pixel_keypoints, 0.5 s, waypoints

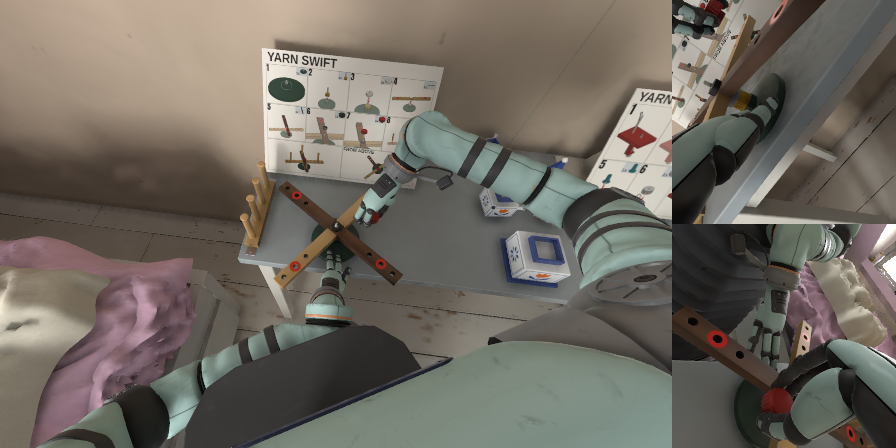R 80 -12 650, -3 49 87, -81 49 -30, 22, tips 13 21 104, 17 54 106, 3 56 105. L -18 155 685, -17 44 88, -12 88 -46, 25, tips 47 -87 63, 22 -120 81, 2 -129 86. Base. Camera 671, 4 -50 -87

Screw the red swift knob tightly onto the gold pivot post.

R508435480508481481501494483t502520494i499486496m500493497 L500573513490611509491587506t500500500i500500500m505501498 B500500500
